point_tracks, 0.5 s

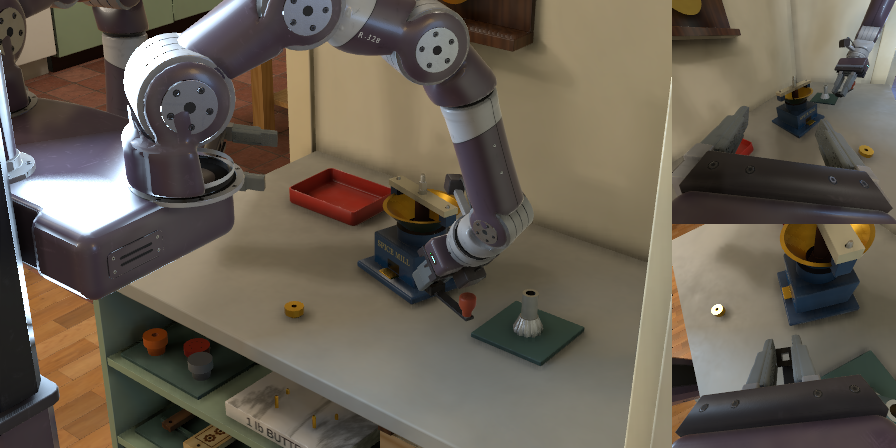R 138 75 1616, -32 38 87, 87 -24 43, 24. L -115 -103 1790, 99 12 -9, -15 71 -69, 94. Base. Camera 896, -2 -89 -46
0: (465.7, 245.0, 1.512)
1: (417.7, 279.0, 1.606)
2: (442.9, 271.2, 1.625)
10: (189.7, 150.3, 1.802)
11: (255.8, 183.4, 1.751)
12: (269.8, 135.4, 1.830)
base: (0.000, 0.000, 0.000)

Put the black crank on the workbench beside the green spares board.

0: (463.0, 291.7, 1.532)
1: (424.1, 320.7, 1.633)
2: (435.7, 317.0, 1.641)
